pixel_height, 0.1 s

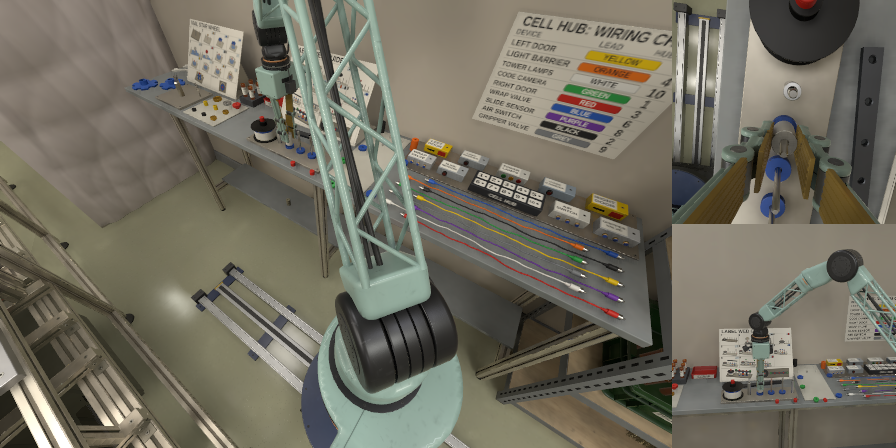R -188 541 901, 1 100 0, 58 0 82, 26. Base. Camera 612, 0 77 63, 100 0 0

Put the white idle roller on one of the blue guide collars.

R287134066500500500490 B500500500
